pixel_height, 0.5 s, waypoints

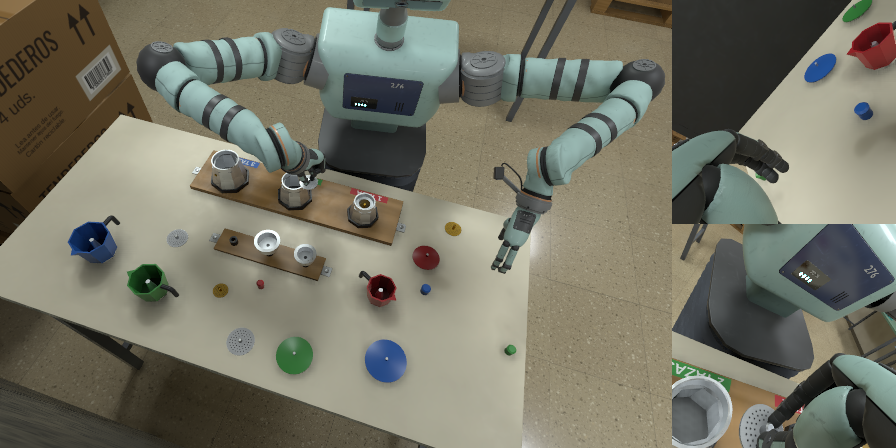R -30 708 589, -2 100 0, 73 1 68, 1, tips 13 28 105, 14 46 105, 6 37 60. L 381 725 417, -1 100 0, 35 1 94, 68, tips 13 1 105, 18 -79 105, 3 -79 105. Base. Camera 821, 4 83 55, 100 -4 0

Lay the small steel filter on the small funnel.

R358191093499530498499t500501499i500499500m500500500 L537244085500487499499t500501500i500500500m500500500 B500500500
